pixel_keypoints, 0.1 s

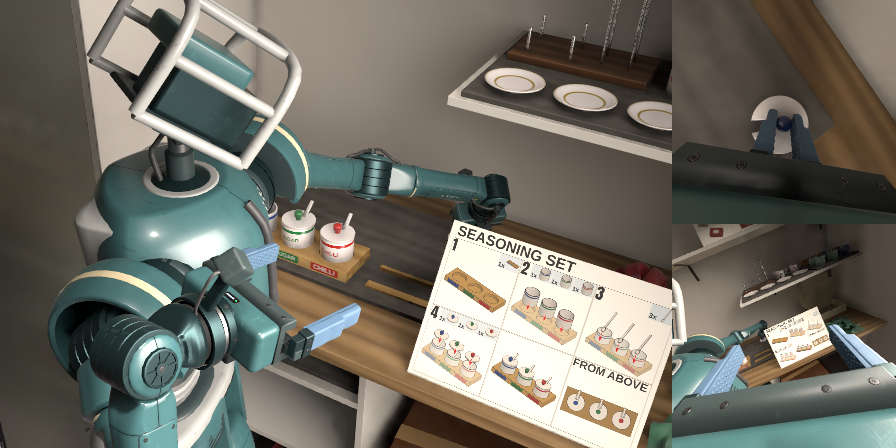R -31 62 852, 67 -25 70, 71 49 -51, 110. L 300 18 1913, -14 41 90, 97 -12 21, 18. Base. Camera 1089, 4 -84 -55

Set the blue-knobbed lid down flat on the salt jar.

L643476499634507499621509499 B500500500
